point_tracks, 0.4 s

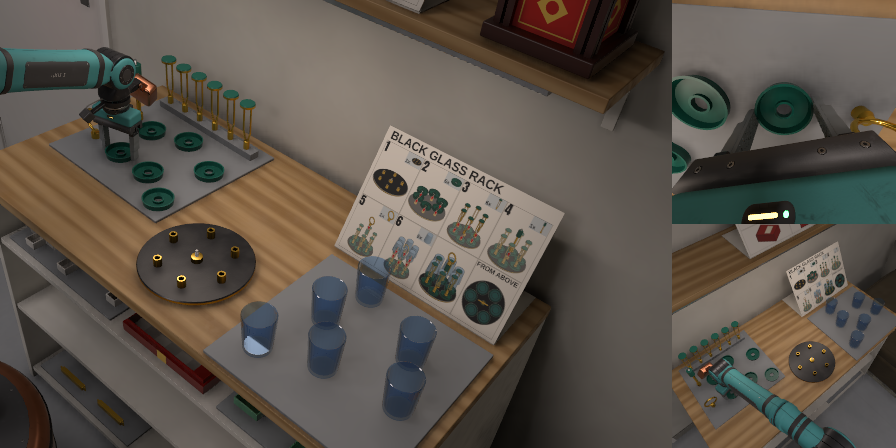R -543 -188 1781, -11 77 63, -91 -33 25, 75. Base. Camera 1064, 11 -77 -63
0: (115.2, 106.9, 1.706)
1: (135.1, 154.3, 1.769)
2: (103.8, 142.8, 1.793)
base: (0.000, 0.000, 0.000)

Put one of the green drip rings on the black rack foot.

0: (117.8, 105.9, 1.644)
1: (138.2, 154.7, 1.708)
2: (106.5, 143.3, 1.731)
